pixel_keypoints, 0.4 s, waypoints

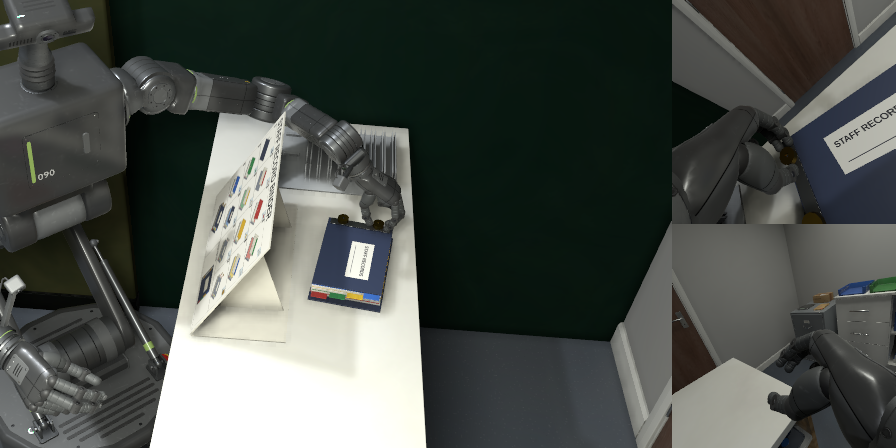R -387 265 1407, 79 37 48, 32 43 -85, 35, tips 15 22 124, 24 72 125, 7 72 125, -10 40 66, -21 39 60. L 96 -3 1966, -8 73 68, -98 -17 8, 25, tips 15 -27 124, 24 -67 125, 6 -67 125, -10 -40 64, -22 -39 59. Base. Camera 1383, 9 -73 -68

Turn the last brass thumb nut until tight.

R187712500258731499260759501t500500500i500500500m500500500r500500499l500500500 L548436500533494500549499500t500497500i500505500m500503500r500500501l500500501 B500500500
